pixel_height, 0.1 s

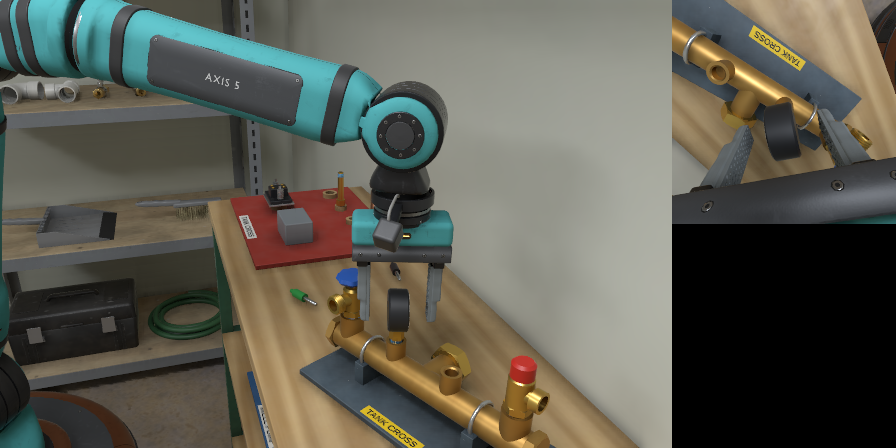R 74 364 605, 0 100 0, -100 0 5, 68. Camera 494, 0 39 92, 100 0 0

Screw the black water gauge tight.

R397309129500500500460
